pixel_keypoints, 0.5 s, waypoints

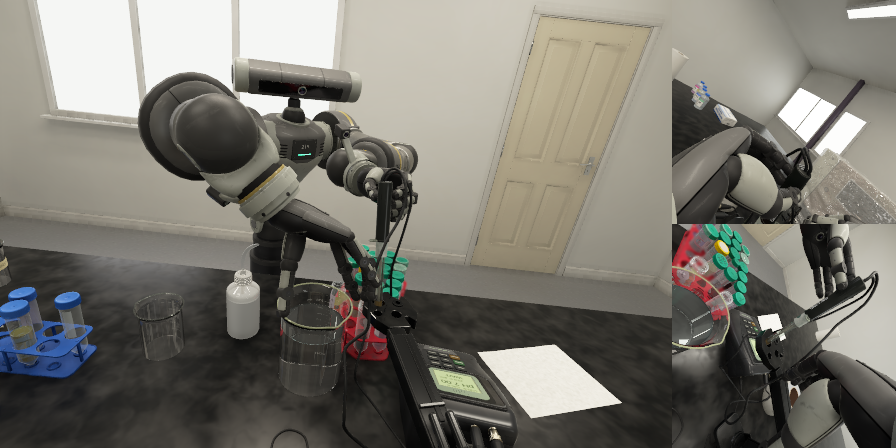R -12 82 372, 11 99 0, 88 -9 46, 80, tips 13 -8 104, 17 83 106, 3 86 106, -10 86 102, -24 85 87. L 67 -38 456, -25 42 -87, -97 -7 24, 11, tips 12 -28 104, 17 -52 105, 3 -51 104, -11 -46 101, -23 -49 92. Camera 475, 10 -92 -37

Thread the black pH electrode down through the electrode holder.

R476449500443624497528596503t500500501i500504499m500500500r500500500l501501499 L557421501541458498555459504t500486495i500510496m500505498r501501500l500500500
